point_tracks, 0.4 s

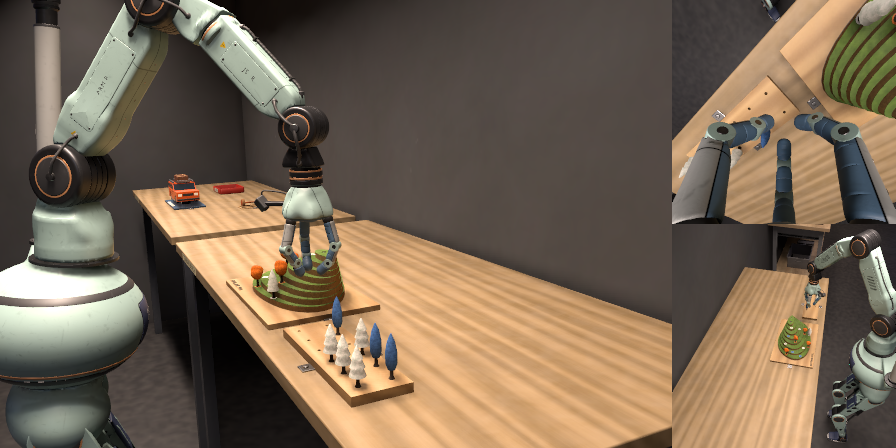R -48 77 1096, 3 98 20, 75 -15 65, 27, tips 0 -22 147, 19 11 146, -18 11 146. Base. Camera 397, -4 -98 -19
0: (306.1, 200.4, 1.072)
1: (298.7, 267.9, 1.080)
2: (318.7, 262.7, 1.111)
3: (0.000, -0.022, 0.147)
4: (0.019, 0.011, 0.146)
5: (-0.018, 0.011, 0.146)
base: (0.000, 0.000, 0.000)

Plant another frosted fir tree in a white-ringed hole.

0: (338.2, 209.5, 0.977)
1: (328.5, 282.9, 0.988)
2: (352.8, 278.1, 1.011)
3: (0.000, -0.021, 0.147)
